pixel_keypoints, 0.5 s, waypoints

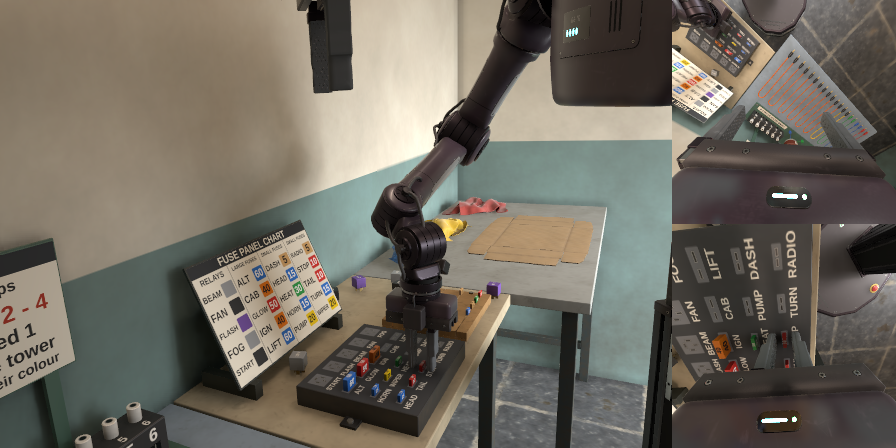R 148 235 894, 5 97 24, 88 7 -47, 22. L -5 -143 516, 6 97 23, 16 22 -96, 110. Base. Camera 498, -5 -97 -24

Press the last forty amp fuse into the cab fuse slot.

R582575533571667533596674531 L486112499 B500500500
